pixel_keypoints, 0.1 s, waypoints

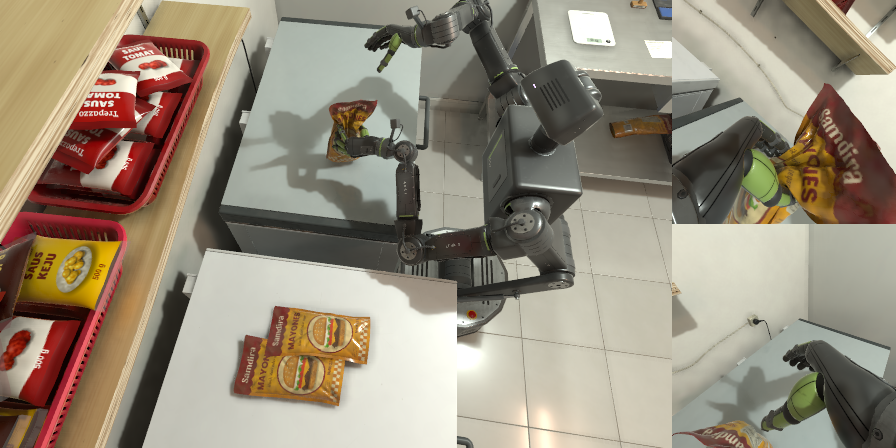R 115 -497 1154, -65 51 56, -28 -85 45, 88, tips 15 -5 125, 21 98 125, 4 98 125, -12 99 122, -28 99 105. L 27 -310 1256, -46 -67 58, 88 -43 20, 43, tips 7 -2 123, 22 -60 128, 4 -62 127, -12 -75 122, -27 -97 106. Camera 1177, -1 -46 -89

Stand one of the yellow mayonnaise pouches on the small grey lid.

R568199496545267494531228498t500500500i501501500m500500500r500500500l500501500 L527364527516330522505336526t509470498i498519493m500509496r500502499l499500500
